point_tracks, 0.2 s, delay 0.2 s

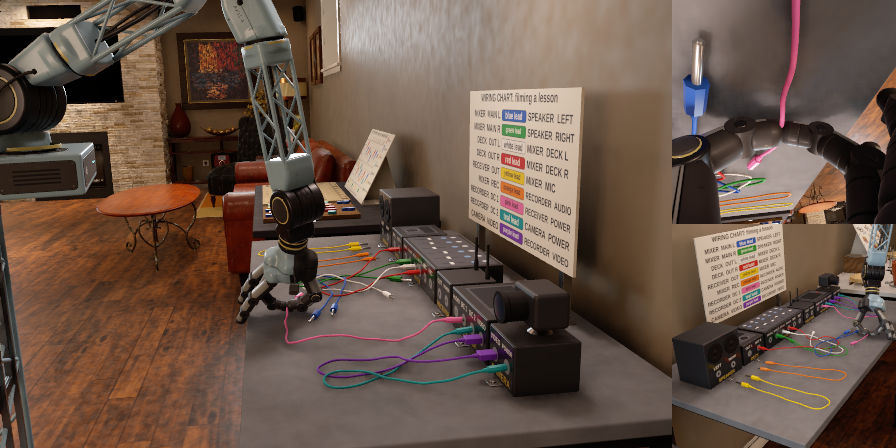R -112 187 1377, -13 81 58, -99 -6 -14, 0, tips 0 -12 157, 30 95 177, 0 5 160, -30 94 176. Camera 469, -3 -98 -20
0: (289.2, 265.7, 1.308)
1: (288.9, 307.5, 1.379)
2: (279.8, 307.2, 1.376)
3: (0.000, -0.012, 0.157)
4: (0.030, 0.095, 0.177)
5: (0.000, 0.005, 0.160)
6: (-0.030, 0.094, 0.176)

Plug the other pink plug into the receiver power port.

0: (289.1, 265.6, 1.308)
1: (294.6, 307.8, 1.380)
2: (274.1, 306.9, 1.374)
3: (0.000, -0.026, 0.159)
4: (0.030, 0.122, 0.159)
5: (0.000, 0.024, 0.160)
6: (-0.030, 0.123, 0.159)
